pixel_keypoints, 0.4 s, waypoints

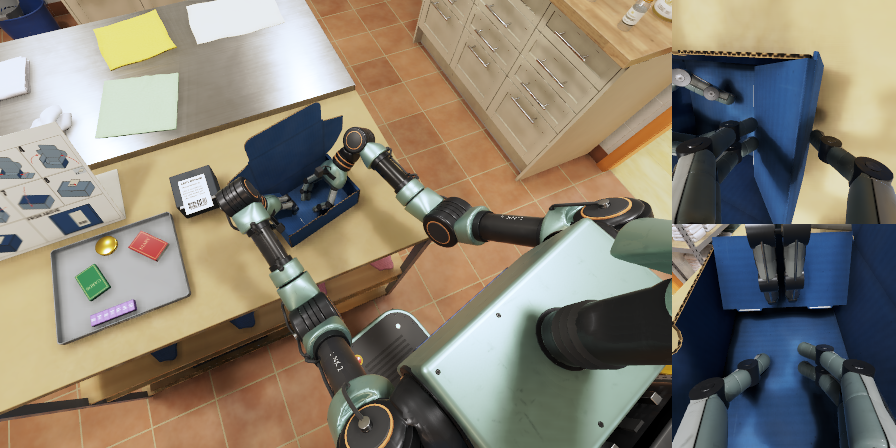R -73 -66 986, -58 67 46, -61 -73 30, 30, tips 0 -24 146, 12 23 147, -12 23 147. L -155 -17 938, 25 17 95, -73 68 6, 55, tips 0 36 145, 12 -36 147, -12 -35 146. Base. Camera 1780, 2 -41 -91

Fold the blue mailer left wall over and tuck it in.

R498424508481478506469458509t500500500i500501501m500513504 L426479511436505508452482512t500494499i500506499m500508499 B500500500
